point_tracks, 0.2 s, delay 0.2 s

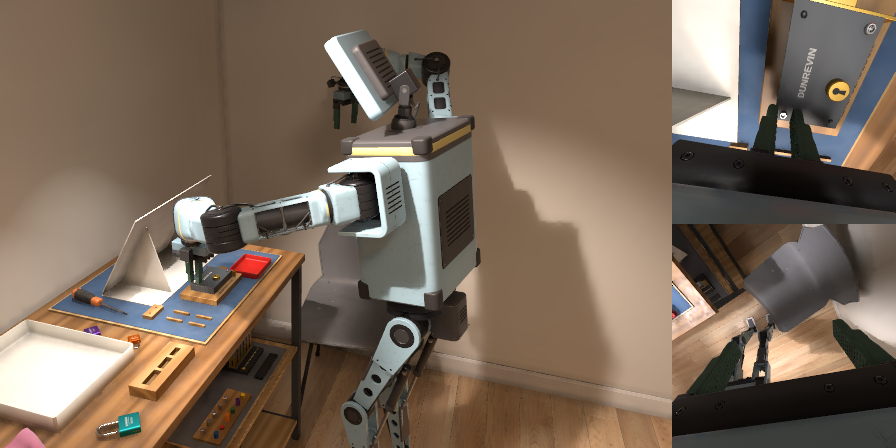R 36 -375 2020, -3 92 40, 54 -32 78, 110. L -417 161 1613, -5 91 40, 94 17 -28, 16. Base. Camera 1728, 3 -91 -40
0: (346.0, 88.9, 1.972)
1: (335.2, 125.0, 1.970)
2: (353.7, 118.7, 2.071)
10: (191.5, 240.7, 1.564)
11: (199.2, 278.5, 1.608)
12: (188.7, 276.1, 1.618)
base: (0.000, 0.000, 0.000)

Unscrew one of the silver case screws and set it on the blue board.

0: (346.0, 88.8, 1.972)
1: (335.2, 124.9, 1.970)
2: (353.7, 118.6, 2.071)
10: (191.5, 240.4, 1.565)
11: (194.4, 279.9, 1.598)
12: (193.3, 274.1, 1.629)
